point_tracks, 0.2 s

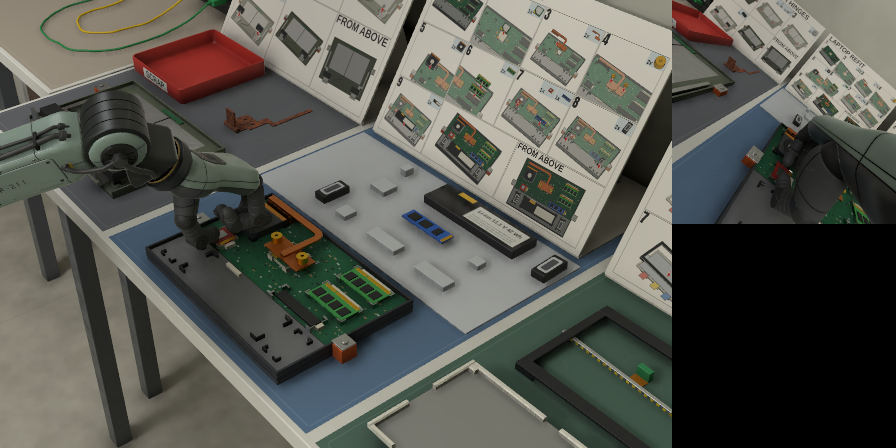R -145 18 1314, 7 79 60, 76 -44 48, 3, tips 22 40 128, 24 72 131, 8 52 90, -13 48 80. Base. Camera 790, -3 -81 -58
0: (210.6, 160.4, 1.241)
1: (217.1, 240.3, 1.308)
2: (231.4, 232.6, 1.319)
3: (0.022, 0.040, 0.128)
4: (0.024, 0.072, 0.131)
5: (0.008, 0.052, 0.090)
6: (-0.013, 0.048, 0.080)
base: (0.000, 0.000, 0.000)

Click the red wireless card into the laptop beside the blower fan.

0: (211.3, 166.2, 1.246)
1: (217.5, 245.6, 1.313)
2: (232.0, 237.7, 1.324)
3: (0.022, 0.040, 0.129)
4: (0.024, 0.072, 0.130)
